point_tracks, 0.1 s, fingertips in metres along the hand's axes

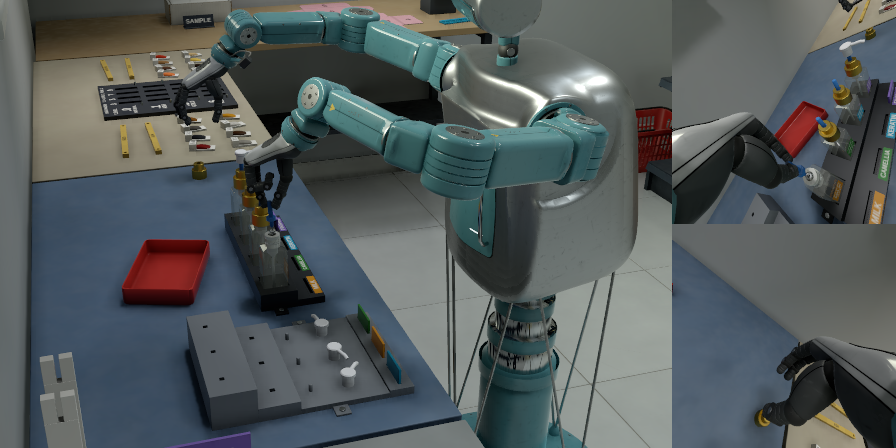R -305 -241 2044, 1 90 43, -99 6 -10, 46, tips 15 16 124, 24 77 125, 7 78 126. L -116 -40 1575, 0 90 44, 97 10 -21, 0, tips 15 -37 124, 16 -56 126, 7 -44 67. Base. Camera 839, 0 -90 -43
0: (196.6, 65.0, 1.992)
1: (215.3, 116.0, 2.047)
2: (185.9, 117.4, 2.041)
3 thumb: (0.015, 0.016, 0.124)
4 index: (0.024, 0.077, 0.125)
5 middle: (0.007, 0.078, 0.126)
10: (266.5, 135.5, 1.523)
11: (274.1, 200.7, 1.573)
12: (263.2, 199.6, 1.577)
13 thumb: (0.015, -0.037, 0.124)
14 index: (0.016, -0.056, 0.126)
15 middle: (0.007, -0.044, 0.067)
base: (0.000, 0.000, 0.000)

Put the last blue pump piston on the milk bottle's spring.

0: (193.1, 71.5, 2.041)
1: (211.0, 121.2, 2.097)
2: (182.3, 122.3, 2.090)
5 middle: (0.006, 0.079, 0.125)
10: (266.7, 136.0, 1.523)
11: (274.5, 201.1, 1.573)
12: (263.2, 200.0, 1.577)
13 thumb: (0.015, -0.040, 0.123)
14 index: (0.016, -0.052, 0.124)
15 middle: (0.007, -0.044, 0.068)
